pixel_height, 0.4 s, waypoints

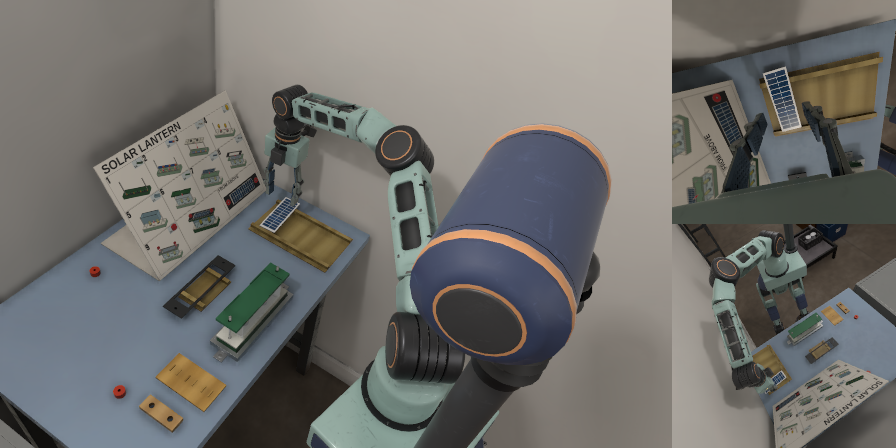R -6 925 1038, 0 100 -1, 89 -1 -46, 64. Base. Camera 1025, 11 70 71, 99 -15 0

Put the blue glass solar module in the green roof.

R279208035500498500500 B500500500
